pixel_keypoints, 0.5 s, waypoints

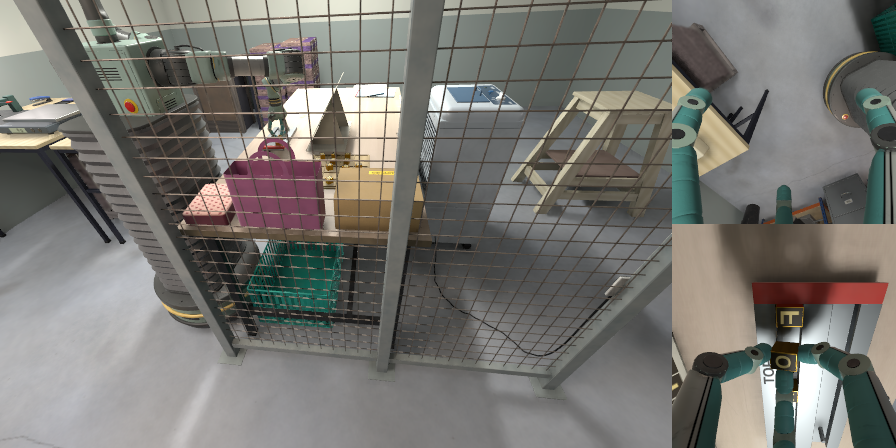R -278 -447 1414, 4 78 63, -80 -35 49, 20, tips 0 -21 147, 18 12 146, -10 6 143. L -1056 -712 1449, 4 78 63, 98 7 -16, 142, tips 0 82 147, 71 -41 147, -71 -41 147. Base. Camera 579, -5 -78 -63

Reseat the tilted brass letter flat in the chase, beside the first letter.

R453328491458366494455365489t500513494i487484491m506497497 L285254500310294500283294500 B500500500
